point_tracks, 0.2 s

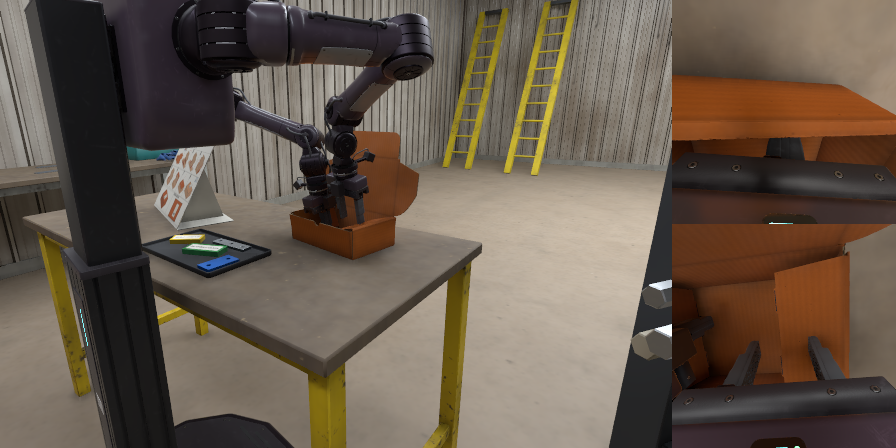R 43 -21 1108, 15 88 46, 67 25 -70, 56. L -24 17 1249, 20 92 35, 71 -38 60, 0. Base. Camera 1181, -2 -96 -28
0: (344.7, 174.4, 1.053)
1: (341.3, 212.1, 1.134)
2: (360.7, 218.5, 1.082)
10: (319.0, 191.7, 1.207)
11: (329.7, 227.2, 1.255)
12: (325.0, 229.7, 1.243)
base: (0.000, 0.000, 0.000)

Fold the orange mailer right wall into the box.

0: (345.2, 175.0, 1.053)
1: (341.0, 212.5, 1.134)
2: (360.4, 219.4, 1.082)
10: (318.6, 194.0, 1.211)
11: (329.1, 229.5, 1.257)
12: (324.4, 232.0, 1.245)
base: (0.000, 0.000, 0.001)
